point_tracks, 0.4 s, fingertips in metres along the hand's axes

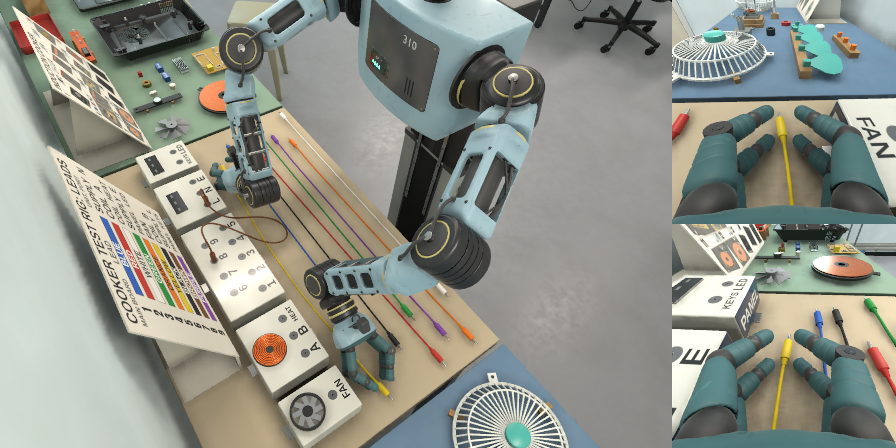R -297 -147 1204, -57 -33 75, 79 -47 40, 20, tips 19 -18 131, 19 18 131, -19 18 131, -19 -18 131. L 82 304 882, 47 88 -11, -85 41 -35, 20, tips 18 18 131, 19 -18 131, -19 -18 131, -19 18 131. Base. Camera 912, 4 -60 -80
0: (242.8, 179.5, 1.113)
1: (217.4, 171.3, 1.196)
2: (230.7, 164.9, 1.212)
3 thumb: (0.019, -0.018, 0.131)
4 index: (0.019, 0.018, 0.131)
5 middle: (-0.019, 0.018, 0.131)
6 ring: (-0.019, -0.018, 0.131)
10: (348.1, 322.7, 0.895)
11: (368.3, 383.2, 0.875)
12: (384.9, 372.5, 0.889)
13 thumb: (0.018, 0.018, 0.131)
14 index: (0.019, -0.018, 0.131)
15 middle: (-0.019, -0.018, 0.131)
16 ring: (-0.019, 0.018, 0.131)
base: (0.000, 0.000, 0.000)

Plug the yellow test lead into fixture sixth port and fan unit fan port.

0: (240.8, 175.9, 1.123)
1: (215.8, 168.1, 1.205)
2: (228.9, 161.9, 1.221)
10: (353.2, 328.4, 0.891)
11: (373.5, 389.4, 0.871)
12: (390.2, 378.6, 0.884)
14 index: (0.019, -0.019, 0.131)
